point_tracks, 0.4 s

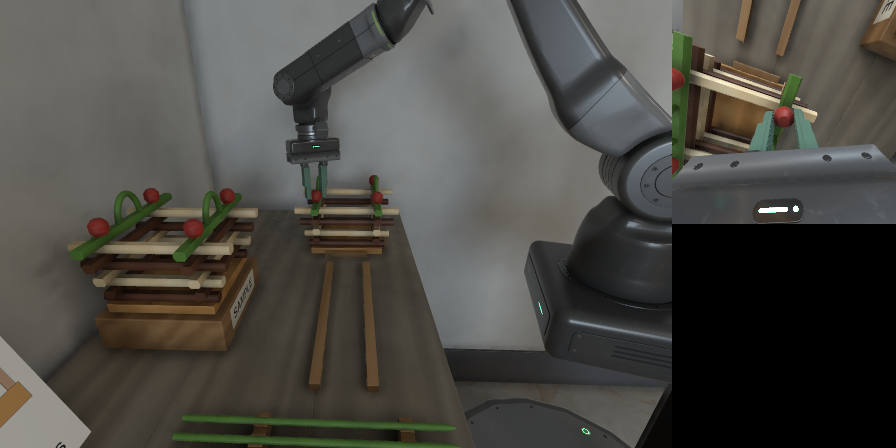R -47 -72 780, 4 94 33, -93 16 -33, 25. Base. Camera 397, -1 -92 -40
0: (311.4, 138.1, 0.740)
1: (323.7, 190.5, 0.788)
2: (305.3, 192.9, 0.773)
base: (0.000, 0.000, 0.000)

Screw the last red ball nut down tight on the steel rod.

0: (313.2, 140.1, 0.731)
1: (322.3, 193.5, 0.777)
2: (307.8, 192.8, 0.782)
